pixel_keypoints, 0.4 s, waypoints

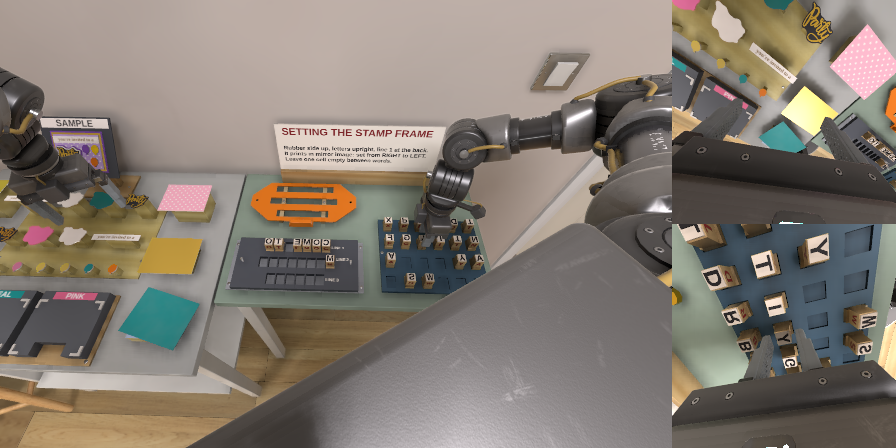R 229 30 788, 0 57 82, -3 82 -57, 33. L -517 -30 642, 0 56 83, 92 -32 22, 110. Base. Head -28 55. Camera 717, 0 -57 -82

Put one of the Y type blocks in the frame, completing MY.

R598479521584508518587534519 L210416501 B500500500
